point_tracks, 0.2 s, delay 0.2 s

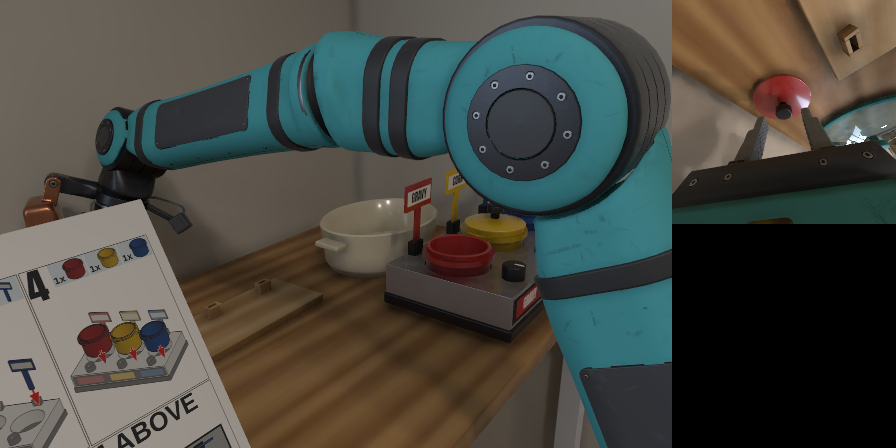R -337 102 747, -30 94 15, 41 27 -87, 48. Camera 380, -4 -95 -31
0: (117.0, 214.9, 0.728)
1: (96.1, 286.0, 0.776)
2: (96.9, 304.8, 0.717)

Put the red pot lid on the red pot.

0: (112.3, 234.5, 0.733)
1: (91.8, 305.5, 0.776)
2: (92.2, 322.4, 0.726)
